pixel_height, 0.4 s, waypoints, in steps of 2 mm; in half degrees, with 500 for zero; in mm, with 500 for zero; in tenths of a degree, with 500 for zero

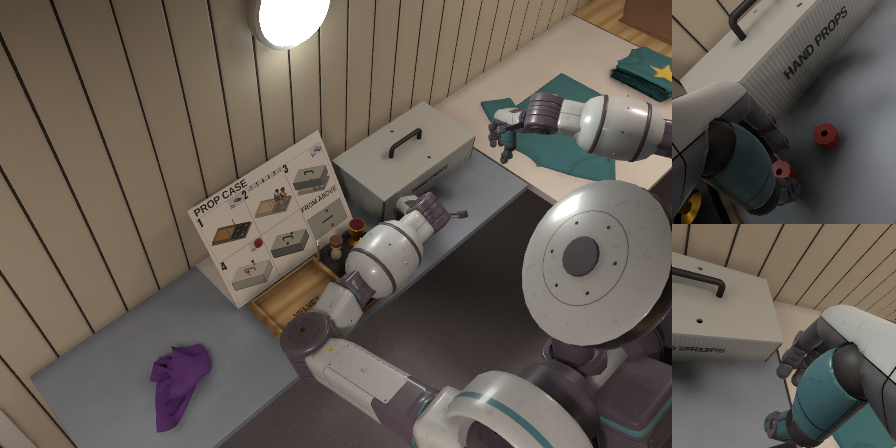R 452 1223 1277, 0 100 0, -17 0 99, 44, tips 21 26 154, 30 90 155, 6 90 154. L 209 1401 1129, -1 100 2, 31 2 -95, 19, tips 21 -38 153, 30 -75 154, 6 -79 154. Base. Camera 2230, 0 77 64, 100 0 0

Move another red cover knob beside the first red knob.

R499148503500500500501t500499500i500501500 L408232411500500500485t501487496i499509497m500505498 B500500500
